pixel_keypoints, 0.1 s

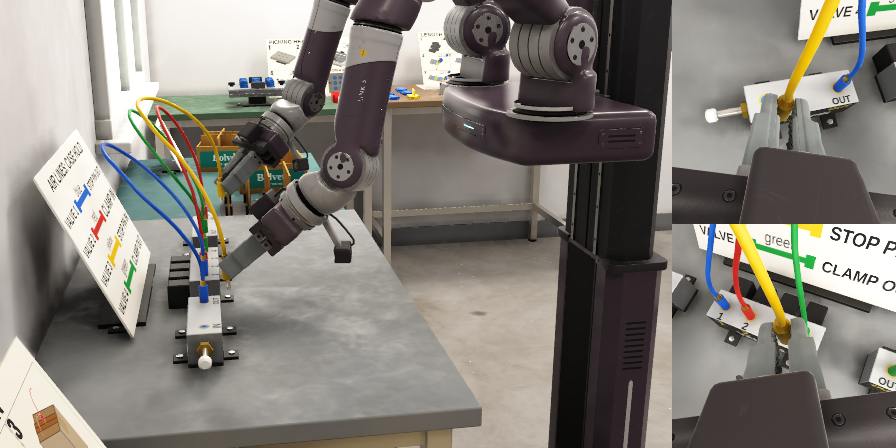R -197 -72 1540, -61 74 -27, -63 -25 73, 13. L -144 56 1208, -73 59 34, 21 -28 94, 13. Base. Camera 532, -1 -96 -28

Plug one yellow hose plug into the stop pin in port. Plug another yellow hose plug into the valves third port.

R425400487383471489378467483 L445501501384567494380575504 B500500500
